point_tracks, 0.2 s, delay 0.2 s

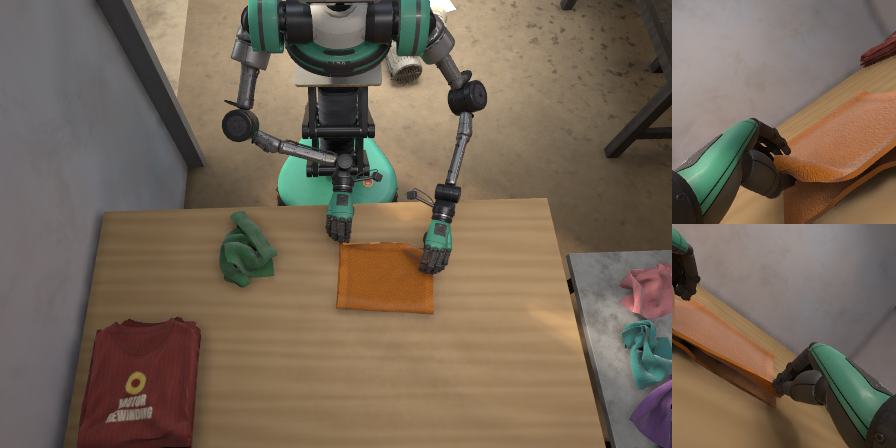R 26 43 1439, -4 88 47, -5 46 -88, 0, tips 14 46 125, 23 48 125, 5 51 128, -13 47 121, -28 49 109. L 256 120 1408, -21 85 49, 14 -46 87, 22, tips 15 -28 124, 21 -66 125, 4 -66 125, -13 -67 122, -28 -68 109. Base. Camera 2176, 0 -40 -92
0: (345.8, 201.0, 1.383)
1: (343.9, 235.7, 1.447)
2: (343.7, 238.9, 1.430)
3: (0.014, 0.046, 0.125)
4: (0.023, 0.048, 0.125)
5: (0.005, 0.051, 0.128)
6: (-0.013, 0.047, 0.121)
7: (-0.028, 0.049, 0.109)
10: (435.3, 229.5, 1.350)
11: (422.4, 260.2, 1.427)
12: (422.6, 268.0, 1.390)
13: (0.015, -0.028, 0.124)
14: (0.021, -0.066, 0.125)
15: (0.004, -0.066, 0.125)
16: (-0.013, -0.067, 0.122)
17: (-0.028, -0.068, 0.109)
base: (0.000, 0.000, 0.000)

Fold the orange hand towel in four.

0: (345.1, 201.6, 1.383)
1: (343.3, 236.2, 1.448)
2: (343.0, 239.5, 1.431)
3: (0.017, 0.069, 0.115)
4: (0.019, 0.035, 0.119)
5: (0.005, 0.040, 0.122)
10: (435.6, 229.3, 1.351)
11: (422.6, 259.0, 1.432)
12: (423.0, 268.8, 1.386)
13: (0.015, -0.022, 0.124)
14: (0.021, -0.070, 0.125)
15: (0.004, -0.070, 0.125)
16: (-0.013, -0.070, 0.122)
17: (-0.028, -0.073, 0.109)
